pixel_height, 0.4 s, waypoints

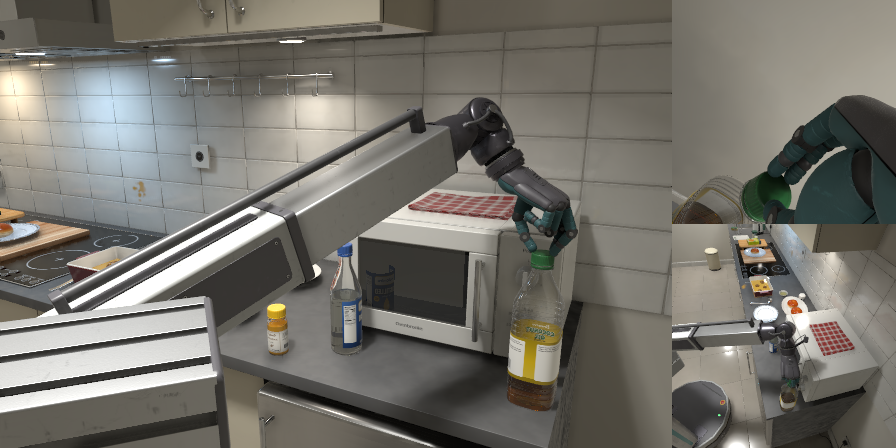R 335 278 839, 2 100 -1, 85 -3 -53, 18, tips 12 33 120, 23 65 122, 6 68 121, -8 29 64, -17 31 57. Camera 565, -1 27 96, 100 2 0

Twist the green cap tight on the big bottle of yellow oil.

R539255270501496501485t505512496i499495499m500491498r500499499l500500501
